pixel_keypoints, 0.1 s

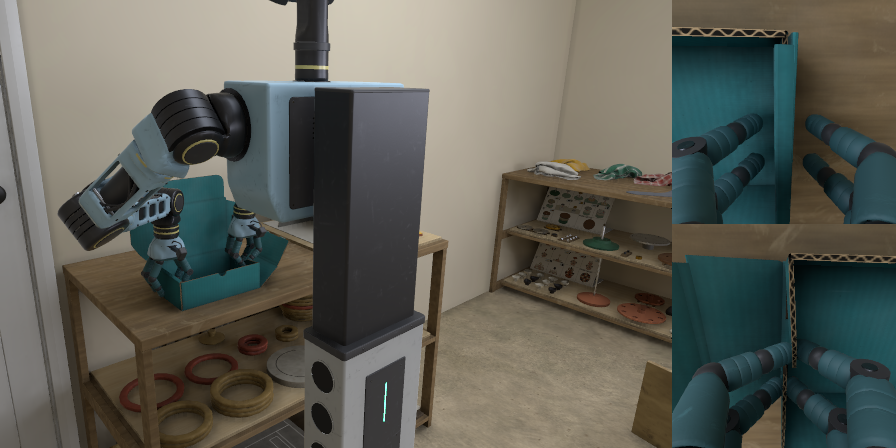R -258 104 1426, -8 94 33, -72 17 -67, 0, tips 18 1 122, 19 13 129, -19 6 131, -19 -6 131. L -422 158 1285, -6 96 26, -74 13 -66, 33, tips 18 24 131, 19 -24 131, -19 -24 131, -19 24 131. Base. Camera 565, 2 -96 -28

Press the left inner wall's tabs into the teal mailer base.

R408495500410554500404556500t499520482i500469483m500464473r500536472 L328518494320591495343581498t500500500i500500500m500500500r500500499 B500500500
